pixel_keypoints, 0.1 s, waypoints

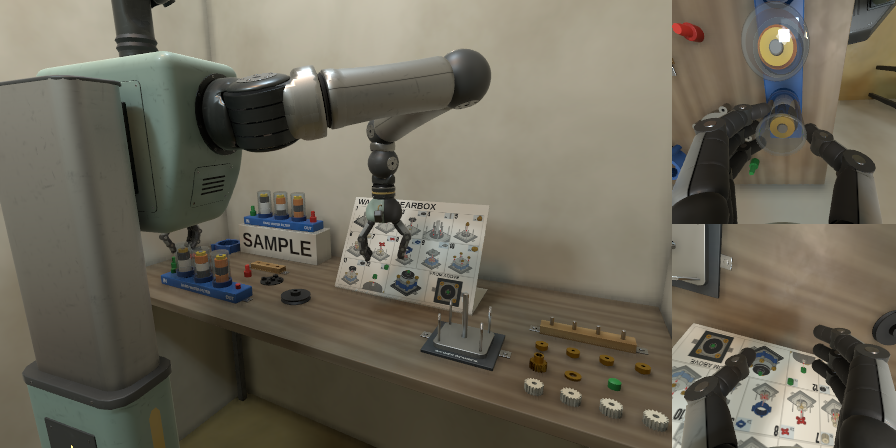R 126 75 1019, 4 97 22, -98 0 20, 66, tips 0 -43 145, 23 41 146, 0 42 146, -23 41 146. L -496 70 1258, 5 97 25, -63 22 -75, 48, tips 0 31 144, 23 -24 145, 0 -35 147, -23 -28 146. Base. Camera 1291, -3 -97 -22

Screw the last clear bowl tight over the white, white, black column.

R546474500566542499530541501t500500500i500500500m500501500r500501500 L341476502338533512355528489t500473490i500510497m500520496r500514496 B499500500
